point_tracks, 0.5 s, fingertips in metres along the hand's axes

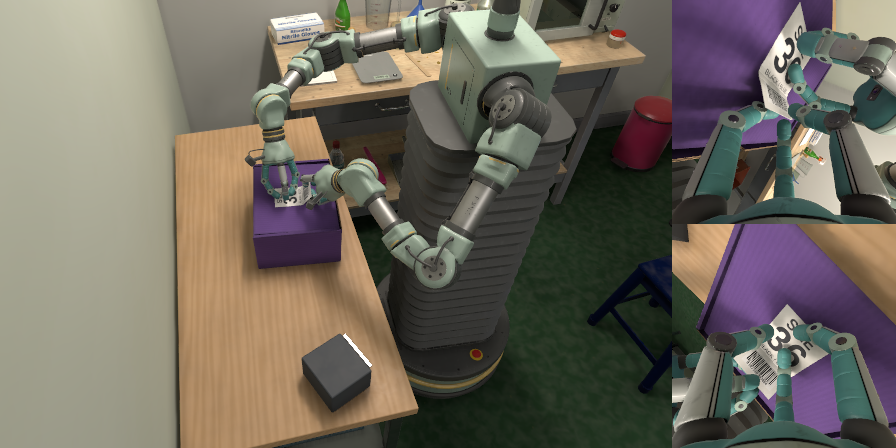R -144 -85 1402, 14 94 33, -25 -29 92, 27, tips 0 -22 147, 18 11 146, -19 11 146. L -68 -105 1402, -53 1 85, -81 -33 -50, 12, tips 0 14 146, 12 -7 146, -12 -7 146. Base. Camera 1941, -1 -69 -72
0: (275.6, 149.9, 1.363)
1: (284.5, 194.4, 1.380)
2: (281.8, 190.5, 1.424)
3 thumb: (0.000, -0.022, 0.147)
4 index: (0.018, 0.011, 0.146)
5 middle: (-0.019, 0.011, 0.146)
10: (333.0, 181.6, 1.301)
11: (305.5, 183.0, 1.394)
12: (315.2, 187.2, 1.410)
13 thumb: (0.000, 0.014, 0.146)
14 index: (0.012, -0.007, 0.146)
15 middle: (-0.012, -0.007, 0.146)
base: (0.000, 0.000, 0.000)

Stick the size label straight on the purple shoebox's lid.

0: (275.8, 151.7, 1.368)
1: (285.4, 196.7, 1.378)
2: (281.8, 191.3, 1.436)
4 index: (0.029, 0.018, 0.150)
5 middle: (-0.027, 0.018, 0.149)
10: (344.1, 176.8, 1.284)
11: (316.3, 178.8, 1.379)
12: (326.3, 183.0, 1.395)
15 middle: (-0.012, -0.007, 0.147)
